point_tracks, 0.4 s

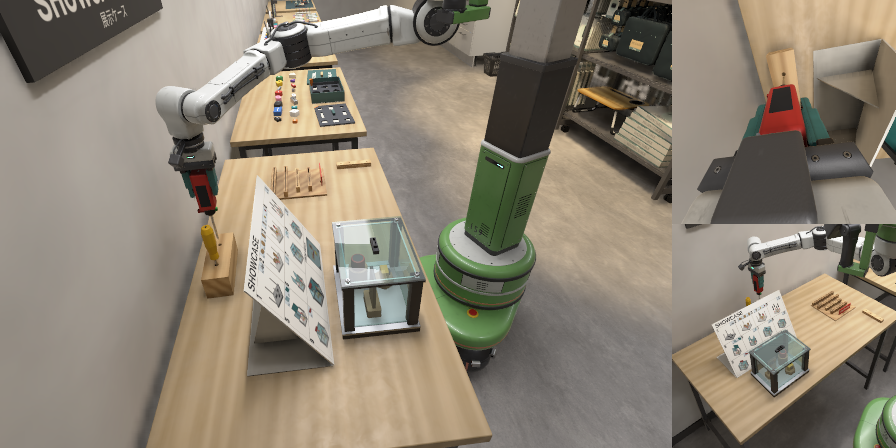R -341 -87 992, 4 79 61, 99 -11 8, 46. Base. Camera 768, -4 -80 -60
0: (190.3, 146.6, 0.918)
1: (189.6, 190.4, 0.989)
2: (215.8, 187.7, 0.995)
base: (0.000, 0.000, 0.000)

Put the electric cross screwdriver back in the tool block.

0: (190.9, 147.9, 0.921)
1: (192.1, 191.3, 0.992)
2: (214.4, 189.0, 0.997)
